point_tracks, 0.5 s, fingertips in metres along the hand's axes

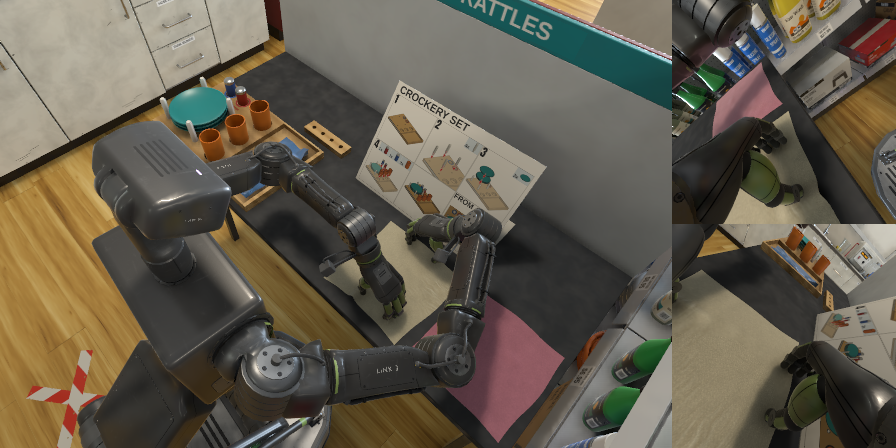R 223 65 1092, 0 58 82, -68 -60 42, 63, tips 15 8 124, 21 86 126, 4 85 125, -13 86 121, -27 88 109. L 93 186 1007, -5 53 85, -69 -63 35, 65, tips 15 -8 124, 20 -87 125, 4 -89 126, -13 -86 122, -28 -88 109. Base. Camera 1753, 0 -57 -82
0: (430.5, 221.2, 0.994)
1: (434.1, 258.4, 1.075)
2: (409.6, 238.2, 1.109)
3 thumb: (0.015, 0.008, 0.124)
4 index: (0.021, 0.086, 0.126)
5 middle: (0.004, 0.085, 0.125)
6 ring: (-0.013, 0.086, 0.121)
7 little: (-0.027, 0.088, 0.109)
10: (381.6, 280.4, 0.906)
11: (361.5, 289.2, 1.022)
12: (387.2, 314.1, 0.992)
13 thumb: (0.015, -0.008, 0.124)
14 index: (0.020, -0.087, 0.125)
15 middle: (0.004, -0.089, 0.126)
16 ring: (-0.013, -0.086, 0.122)
17 little: (-0.028, -0.088, 0.109)
base: (0.000, 0.000, 0.000)

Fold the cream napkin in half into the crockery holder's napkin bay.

0: (430.3, 221.2, 0.994)
1: (434.0, 258.3, 1.075)
2: (409.3, 238.3, 1.109)
5 middle: (0.004, 0.086, 0.126)
6 ring: (-0.012, 0.085, 0.121)
10: (373.5, 274.0, 0.911)
11: (355.9, 285.0, 1.027)
12: (380.9, 308.8, 0.995)
14 index: (0.021, -0.085, 0.125)
15 middle: (0.004, -0.086, 0.125)
17 little: (-0.028, -0.087, 0.109)
